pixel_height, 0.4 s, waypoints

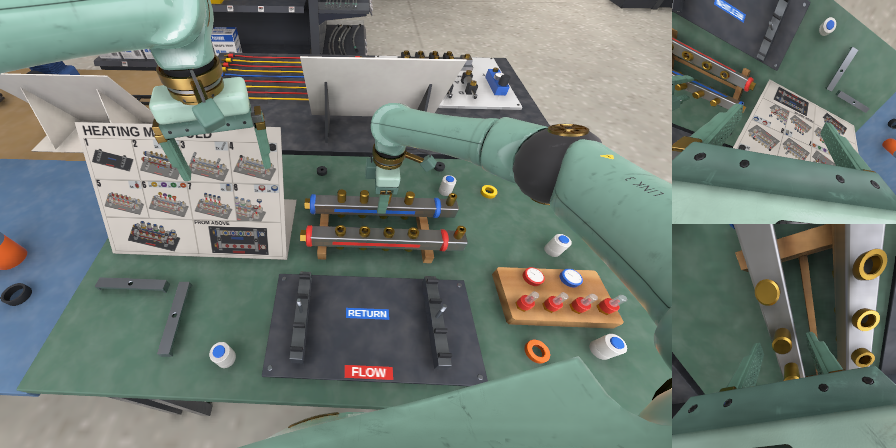R 111 554 505, 0 100 1, -5 1 -100, 60. L -168 315 356, 0 100 0, -97 0 -23, 110. Base. Camera 629, 0 79 61, 100 0 0

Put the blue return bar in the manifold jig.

R379205044500499500500 L225164315 B500500500
